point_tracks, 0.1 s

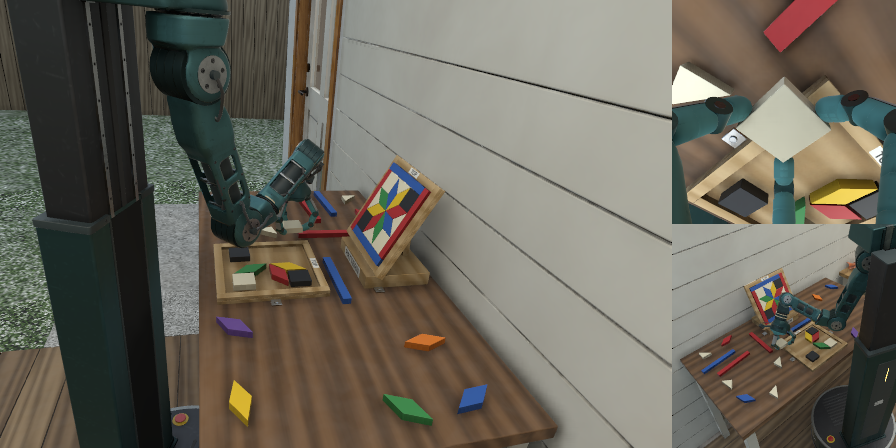R -127 9 1285, -9 90 42, 53 40 -74, 57, tips 0 -37 146, 31 18 146, -32 19 146. Base. Camera 1431, 9 -90 -42
0: (292.1, 186.3, 1.234)
1: (284.0, 220.6, 1.313)
2: (296.5, 231.7, 1.256)
3: (0.000, -0.037, 0.146)
4: (0.031, 0.018, 0.146)
5: (-0.032, 0.019, 0.146)
base: (0.000, 0.000, 0.000)

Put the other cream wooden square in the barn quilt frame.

0: (291.0, 196.7, 1.192)
1: (283.7, 232.8, 1.265)
2: (294.0, 242.4, 1.218)
3: (0.000, -0.031, 0.145)
4: (0.024, 0.014, 0.144)
5: (-0.024, 0.014, 0.144)
